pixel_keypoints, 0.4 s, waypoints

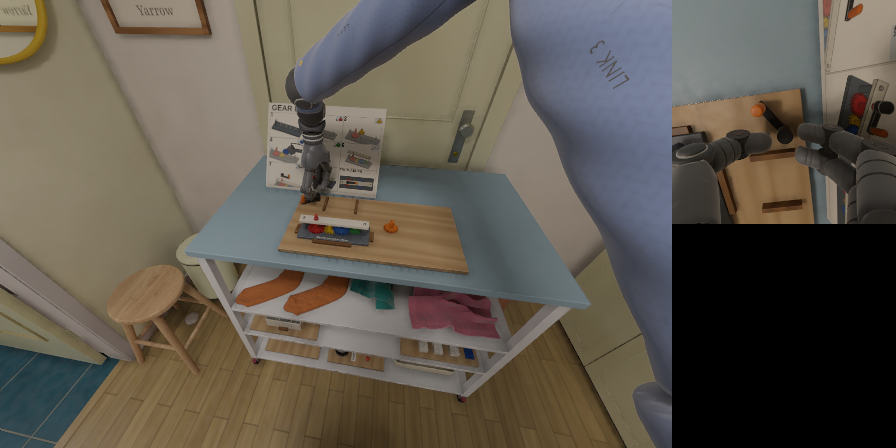R -67 -107 848, 0 75 66, 36 -61 70, 28, tips 0 -26 159, 15 24 160, -15 24 160. Base. Camera 526, 0 -75 -66

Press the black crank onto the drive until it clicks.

R477410515477463518481454509t500502499i500497499m500497499 B500500500
